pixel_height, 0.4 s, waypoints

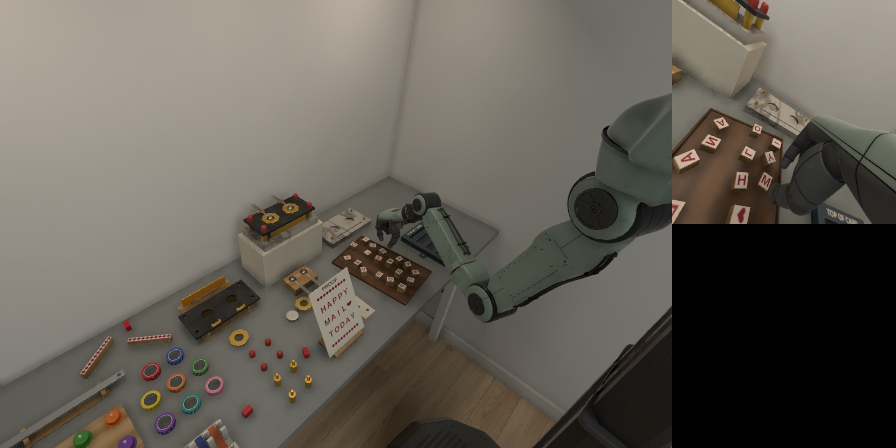R 228 855 1008, 1 100 0, -57 0 82, 14, tips 20 32 149, 20 79 150, 8 52 90, -13 48 80. Base. Camera 931, 3 62 79, 100 -5 0

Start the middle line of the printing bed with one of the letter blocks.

R383248035500500500501t500500500i500501500m500500500r500500500
